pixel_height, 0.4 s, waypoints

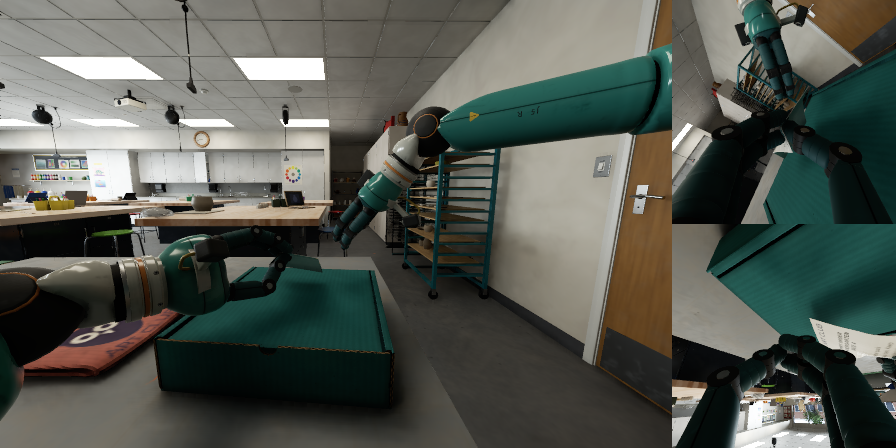R 15 91 432, -55 77 31, -50 0 -87, 0, tips 0 -6 145, 12 3 146, -12 3 146. L -84 94 330, 66 1 75, 37 87 -34, 0, tips 0 5 144, 12 -4 146, -12 -5 145. Base. Head -3 8. Camera 241, 0 14 99, 100 0 0

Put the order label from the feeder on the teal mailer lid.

R343238150t500502500i500499499m500499499 L283255144490495492501t500491495i500507497m500507496 B500500500
